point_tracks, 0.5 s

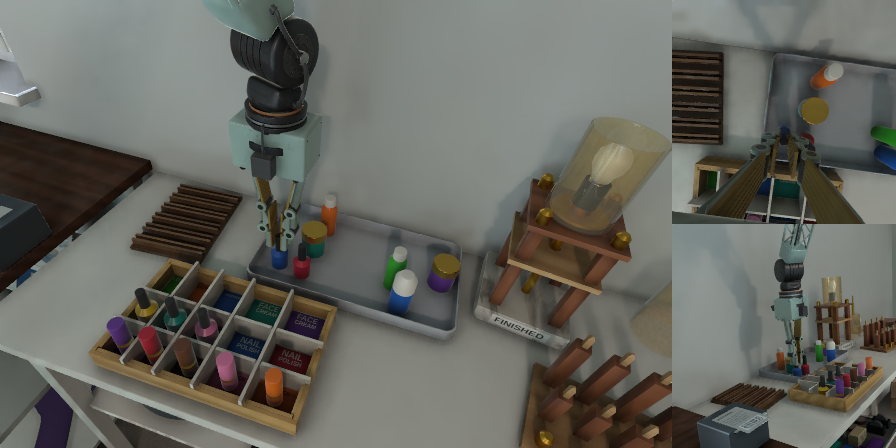R -107 21 718, -8 74 67, 95 25 -16, 15. Base. Camera 589, 9 -74 -67
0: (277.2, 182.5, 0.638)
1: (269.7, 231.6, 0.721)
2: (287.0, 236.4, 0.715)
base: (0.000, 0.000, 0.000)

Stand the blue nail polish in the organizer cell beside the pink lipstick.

0: (274.5, 171.4, 0.607)
1: (268.9, 224.5, 0.690)
2: (283.2, 228.4, 0.685)
